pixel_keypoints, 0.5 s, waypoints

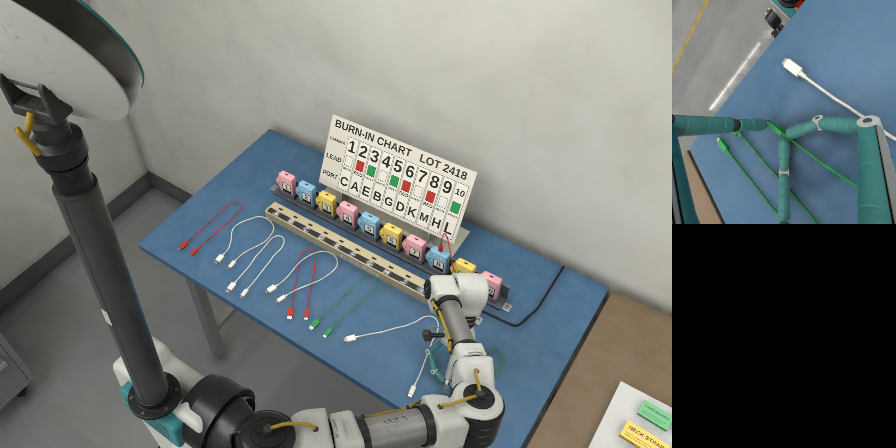R 272 417 1657, -12 91 39, 32 -34 89, 20, tips 0 -31 170, 8 5 167, -8 5 167. Base. Camera 2300, -4 -66 -75

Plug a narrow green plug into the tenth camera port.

R617689501608755504610744499t500510498i499499501m501500500 B500500500
